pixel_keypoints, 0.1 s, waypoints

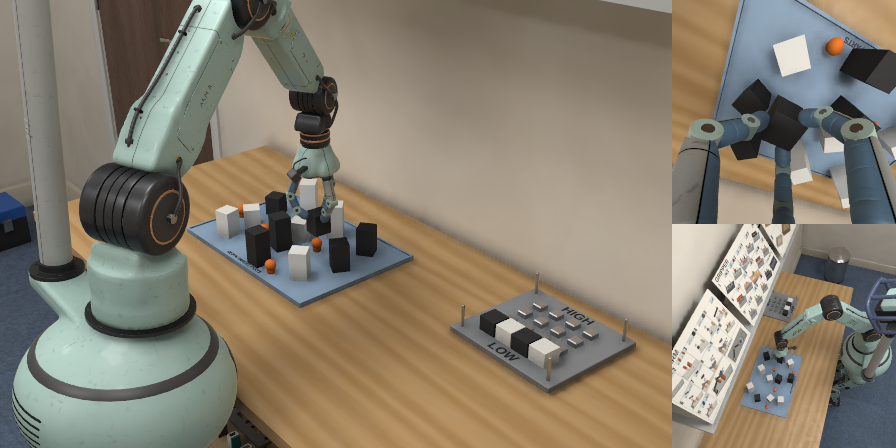R -37 -25 1799, 2 90 44, -54 -36 76, 36, tips 0 -24 145, 23 12 146, -24 12 145. Base. Camera 897, -3 -90 -44

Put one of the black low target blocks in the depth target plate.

R519410463522502465517489462t500512495i480490490m520490491 B500500500
